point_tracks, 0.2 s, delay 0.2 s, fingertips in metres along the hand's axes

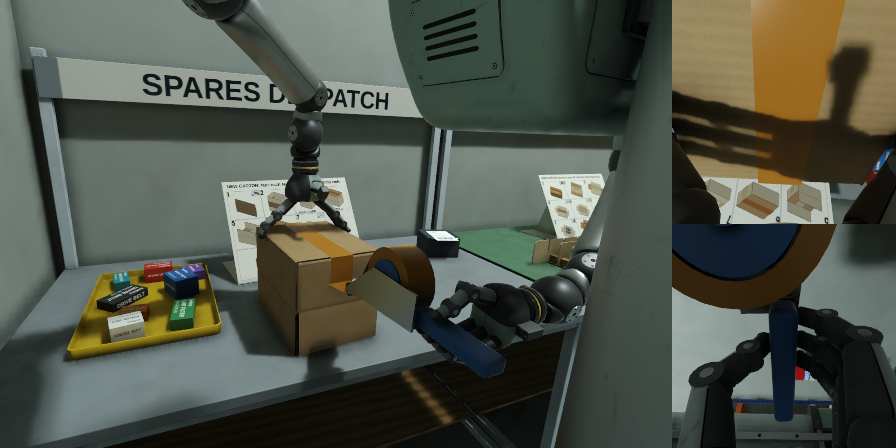R 141 139 494, -91 7 -41, -8 94 34, 16, tips 0 -18 145, 23 17 147, 0 15 146, -23 14 146. L -74 27 855, -3 96 26, -89 9 -45, 126, tips 0 102 126, 23 -101 130, 0 -101 130, -23 -101 130. Base. Camera 1247, 3 -97 -25
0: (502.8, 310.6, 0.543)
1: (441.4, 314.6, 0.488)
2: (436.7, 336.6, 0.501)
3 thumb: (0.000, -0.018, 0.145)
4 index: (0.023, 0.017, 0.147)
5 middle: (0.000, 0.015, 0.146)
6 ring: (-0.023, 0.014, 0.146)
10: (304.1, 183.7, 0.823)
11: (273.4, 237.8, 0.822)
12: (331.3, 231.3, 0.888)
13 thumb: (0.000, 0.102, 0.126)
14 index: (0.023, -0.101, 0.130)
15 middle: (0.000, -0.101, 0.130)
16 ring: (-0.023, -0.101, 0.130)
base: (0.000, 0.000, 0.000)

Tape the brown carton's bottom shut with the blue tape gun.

0: (538.7, 288.0, 0.564)
1: (481.9, 293.8, 0.513)
2: (479.5, 307.0, 0.519)
3 thumb: (0.000, 0.010, 0.131)
4 index: (0.023, -0.004, 0.138)
5 middle: (0.000, -0.003, 0.139)
6 ring: (-0.023, 0.001, 0.141)
10: (304.5, 184.5, 0.823)
11: (273.8, 238.6, 0.822)
12: (331.7, 232.1, 0.887)
13 thumb: (0.000, 0.098, 0.129)
14 index: (0.023, -0.098, 0.133)
15 middle: (0.000, -0.099, 0.132)
16 ring: (-0.023, -0.100, 0.130)
